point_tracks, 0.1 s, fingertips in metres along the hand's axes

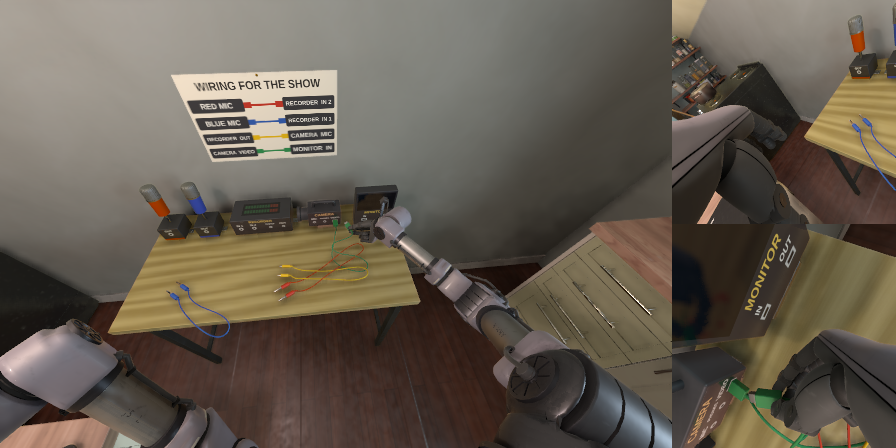R 64 19 902, -91 4 41, 40 36 84, 4, tips 14 39 124, 22 60 126, 5 56 126, -12 43 56, -28 40 50. L -448 254 401, -3 59 81, 92 34 -21, 96, tips 15 12 123, 26 -105 124, 5 -106 125, -16 -106 122, -40 -102 103. Base. Head -46 49. Camera 780, 0 -66 -75
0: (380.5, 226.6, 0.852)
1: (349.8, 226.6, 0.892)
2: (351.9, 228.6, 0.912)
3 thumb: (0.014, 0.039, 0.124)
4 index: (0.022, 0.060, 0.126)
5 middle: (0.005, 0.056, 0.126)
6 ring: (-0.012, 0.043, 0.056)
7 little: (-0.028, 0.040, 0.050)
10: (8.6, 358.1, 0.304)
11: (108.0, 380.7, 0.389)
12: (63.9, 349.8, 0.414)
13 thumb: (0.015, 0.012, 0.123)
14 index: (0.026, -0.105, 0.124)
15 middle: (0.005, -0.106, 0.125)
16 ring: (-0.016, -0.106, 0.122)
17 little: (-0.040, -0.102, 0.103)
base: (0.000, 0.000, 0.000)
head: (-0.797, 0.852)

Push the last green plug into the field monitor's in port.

0: (388.5, 227.8, 0.856)
1: (357.9, 225.3, 0.896)
2: (359.1, 227.7, 0.912)
3 thumb: (0.018, 0.067, 0.111)
4 index: (0.021, 0.044, 0.119)
5 middle: (0.005, 0.039, 0.117)
10: (8.6, 358.1, 0.304)
11: (107.9, 380.7, 0.389)
12: (63.8, 349.9, 0.414)
